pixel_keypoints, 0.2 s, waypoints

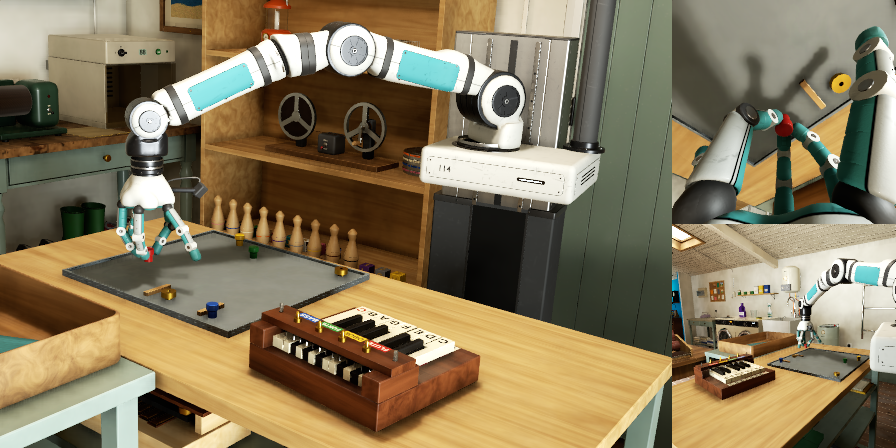R -359 49 1573, -5 96 26, -69 16 -71, 16, tips 0 -16 146, 104 -34 136, 10 13 146, -9 13 146, -104 -34 136. Base. Camera 1358, 5 -96 -26

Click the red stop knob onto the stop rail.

R312410491317501488308503494t500512493i494502504m494491494r506491494l506502504 B500500500
